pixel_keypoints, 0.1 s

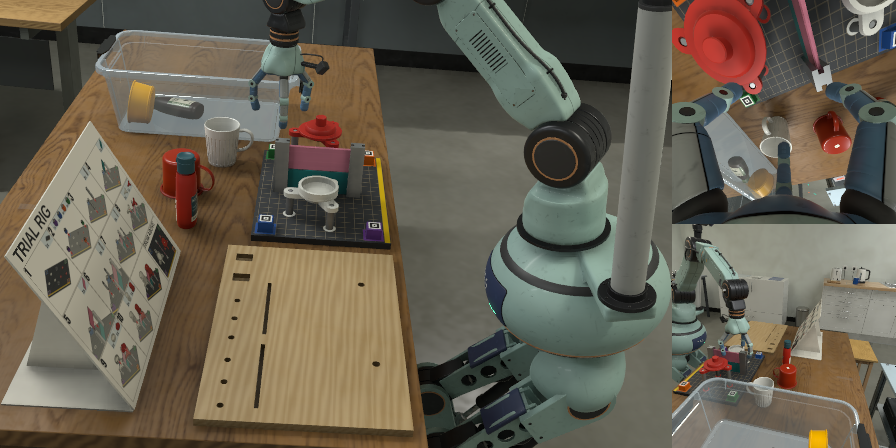R -118 -244 1697, -7 85 52, -80 26 -54, 103, tips 0 -59 147, 51 30 147, -51 29 147. Base. Camera 862, 8 -85 -52

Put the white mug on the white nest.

R425261492446333494399350490t500500500i500500500m500500500 B500500500
